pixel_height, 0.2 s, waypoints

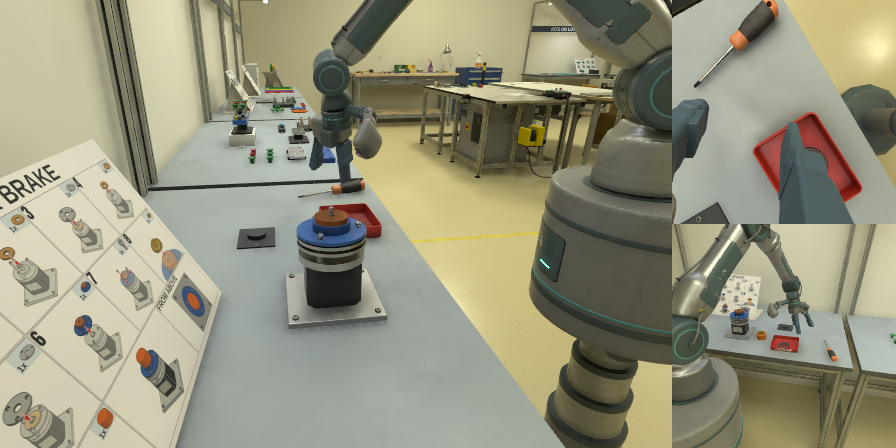R 17 273 955, 11 95 28, 79 9 -61, 76. Base. Camera 376, 0 38 92, 100 0 0

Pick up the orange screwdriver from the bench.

R345173093494519511500 B500500500
